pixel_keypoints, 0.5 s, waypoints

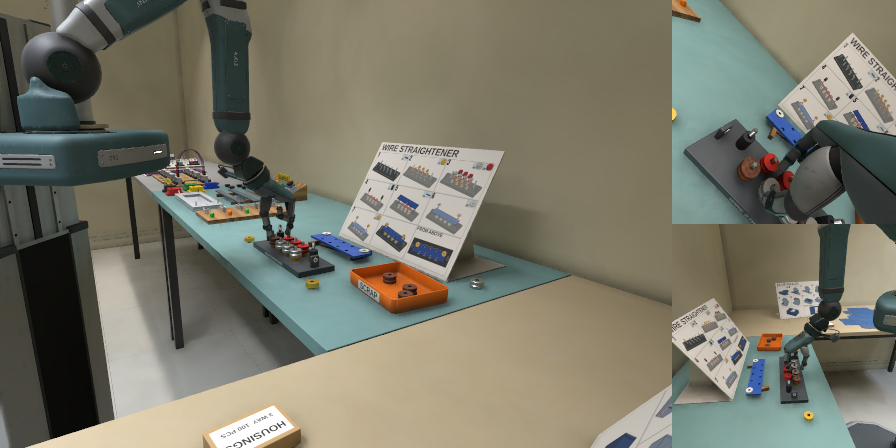R -137 17 1041, 1 97 23, 82 -14 56, 18, tips 15 23 124, 15 68 126, 7 45 63. Base. Camera 331, 0 -97 -24

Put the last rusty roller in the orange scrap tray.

R431435526429509521444503529t500501500i500501500m500500508 B500500500
